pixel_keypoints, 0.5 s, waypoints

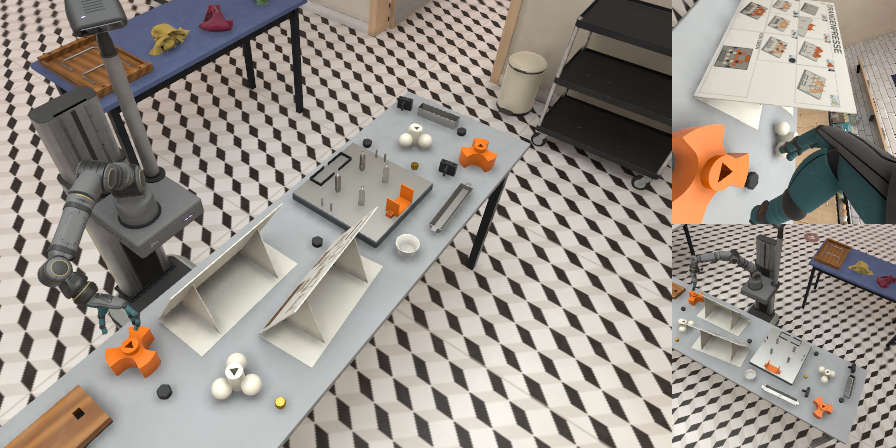R -564 271 1311, 9 93 35, 98 -15 14, 66, tips 13 0 104, 20 79 107, 5 79 105. Base. Camera 1334, 1 -66 -75

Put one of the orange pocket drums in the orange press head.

R278605519273668521304661520t500500500i500499499m500500500 B500500500
